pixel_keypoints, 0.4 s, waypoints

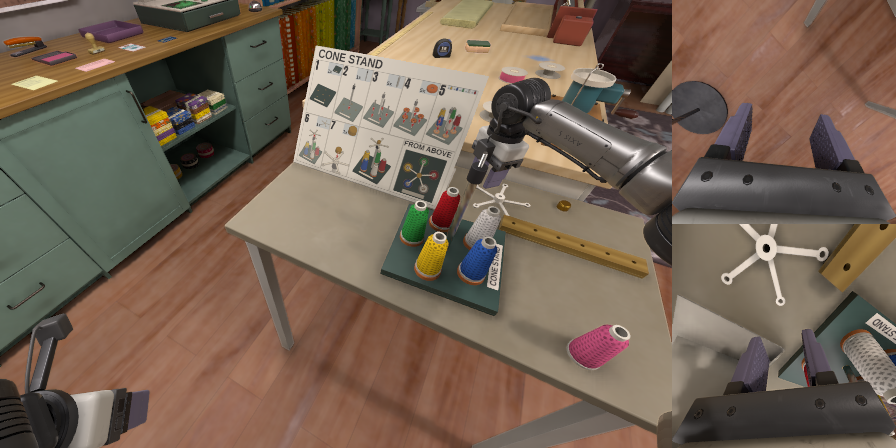R 345 -112 682, 0 68 73, 29 70 -65, 40. L -296 244 385, -5 41 91, 99 -9 10, 66. Base. Head -32 47. Camera 527, 0 -68 -73

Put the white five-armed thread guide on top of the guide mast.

R689383603659434588674456593 L190811500 B500500500
